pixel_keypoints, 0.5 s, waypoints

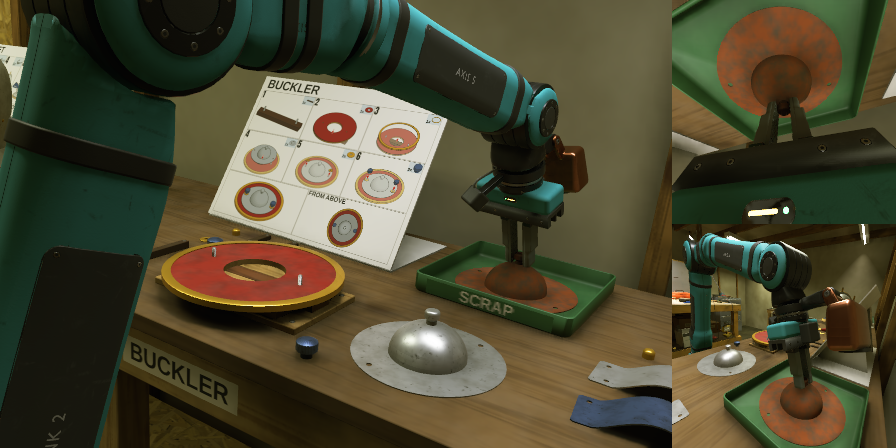R 274 46 932, 16 85 50, -72 -25 65, 17. Camera 342, 7 -96 -28

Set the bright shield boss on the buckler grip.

R681433498699548492666532505
